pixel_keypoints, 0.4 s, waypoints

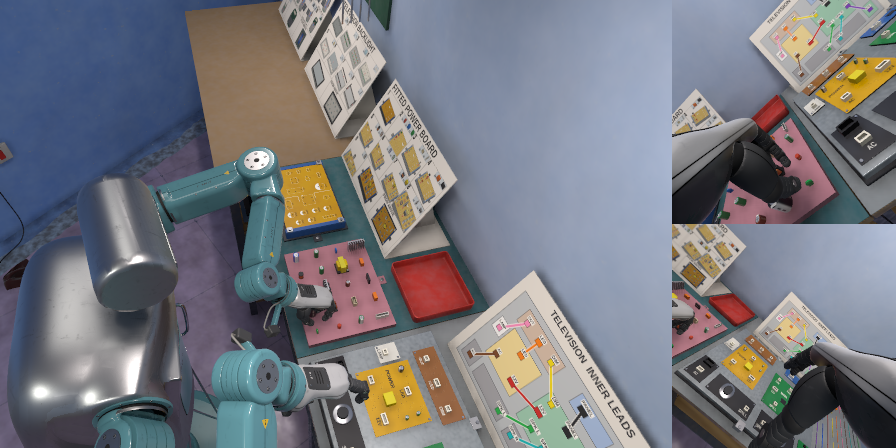R -21 287 799, -3 65 76, 96 -19 20, 96, tips 15 -12 123, 21 106 124, 4 106 125. L -41 216 1116, 4 62 78, -94 29 -18, 8, tips 15 -30 124, 15 -63 125, 6 -44 74. Base. Camera 1916, 3 -65 -76

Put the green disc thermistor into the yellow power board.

R487716500451776500520748500 L477619534476659531485654530t500500500i500499500m500500500 B500500500
